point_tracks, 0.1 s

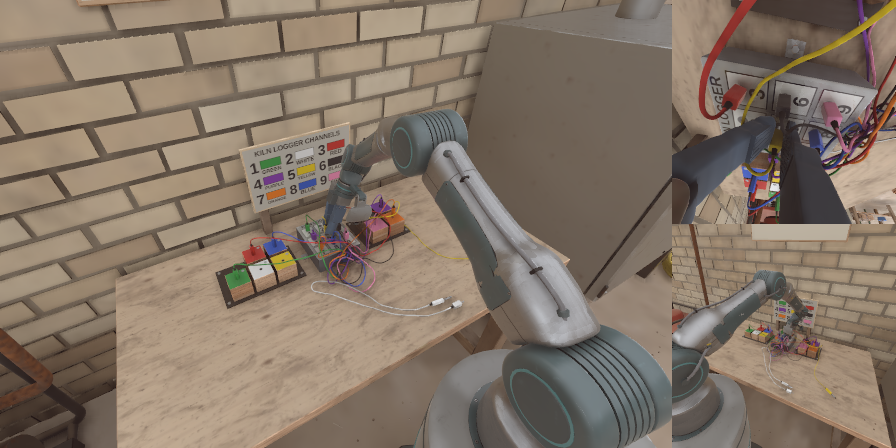R -20 18 1037, -32 83 45, 38 55 -74, 12. Base. Camera 760, -3 -77 -64
0: (341.2, 196.6, 0.982)
1: (327.2, 225.7, 1.049)
2: (330.9, 231.3, 1.025)
base: (0.000, 0.000, 0.000)

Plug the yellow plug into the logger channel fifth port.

0: (341.2, 197.2, 0.985)
1: (327.9, 227.2, 1.046)
2: (330.2, 230.7, 1.032)
